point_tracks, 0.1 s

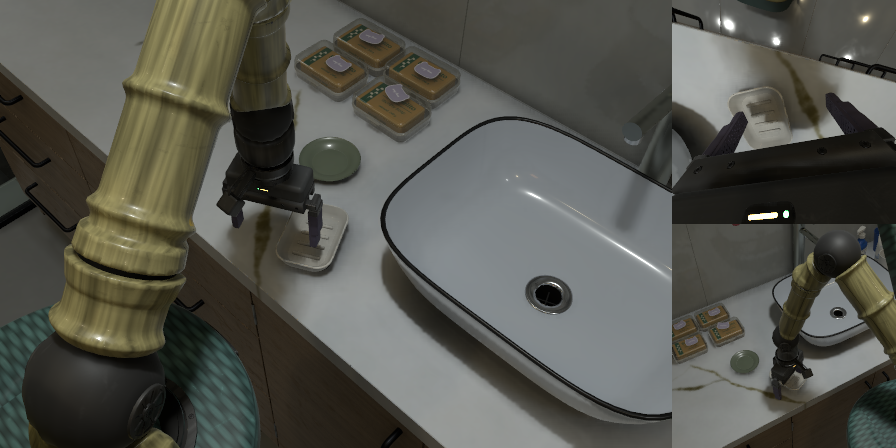R -88 5 1066, 1 65 76, -95 -23 21, 110. Camera 880, -1 -64 -77
0: (267.9, 168.9, 0.975)
1: (316.8, 237.0, 1.053)
2: (233.8, 216.4, 1.080)

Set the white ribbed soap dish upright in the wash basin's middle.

0: (268.2, 168.6, 0.974)
1: (317.0, 236.6, 1.052)
2: (234.1, 216.0, 1.080)
